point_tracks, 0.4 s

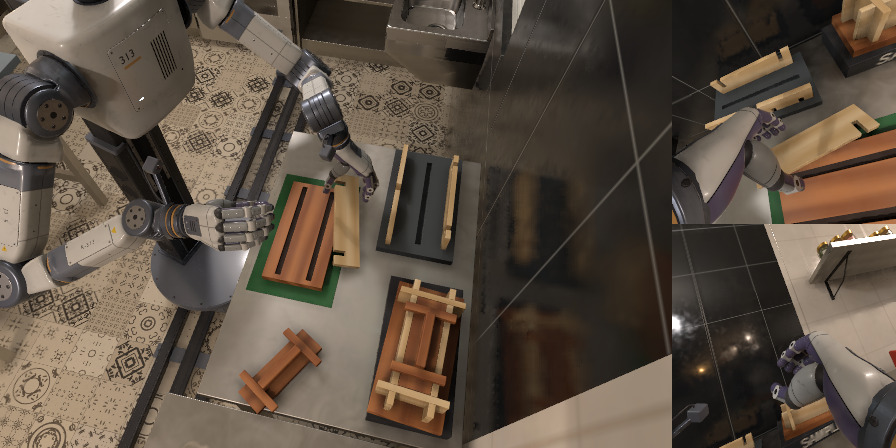R -125 -27 775, 94 -17 28, 32 27 -91, 26, tips 15 26 124, 21 67 125, 4 67 125, -12 69 122, -28 70 109. L 26 -75 1063, -24 66 71, -97 -17 -17, 80, tips 15 1 125, 21 -94 126, 4 -94 125, -13 -95 122, -27 -92 108. Base. Camera 945, 1 -53 -85
0: (191.0, 219.4, 0.742)
1: (260.6, 204.6, 0.796)
2: (265.2, 210.8, 0.754)
3: (0.015, 0.026, 0.124)
4: (0.021, 0.067, 0.125)
5: (0.004, 0.067, 0.125)
6: (-0.012, 0.069, 0.122)
7: (-0.028, 0.070, 0.109)
10: (360.1, 152.4, 0.978)
11: (325.4, 187.7, 1.054)
12: (366.2, 195.2, 1.072)
13: (0.015, 0.001, 0.125)
14: (0.021, -0.094, 0.126)
15: (0.004, -0.094, 0.125)
16: (-0.013, -0.095, 0.122)
17: (-0.027, -0.092, 0.108)
base: (0.000, 0.000, 0.000)

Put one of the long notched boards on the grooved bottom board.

0: (209.5, 207.0, 0.779)
1: (269.8, 195.7, 0.854)
2: (278.4, 194.1, 0.812)
3: (0.015, 0.025, 0.124)
4: (0.021, 0.068, 0.125)
5: (0.004, 0.068, 0.125)
6: (-0.012, 0.070, 0.122)
7: (-0.027, 0.070, 0.109)
10: (364.8, 155.2, 0.989)
11: (329.3, 186.2, 1.071)
12: (368.8, 192.1, 1.094)
17: (-0.028, -0.095, 0.106)
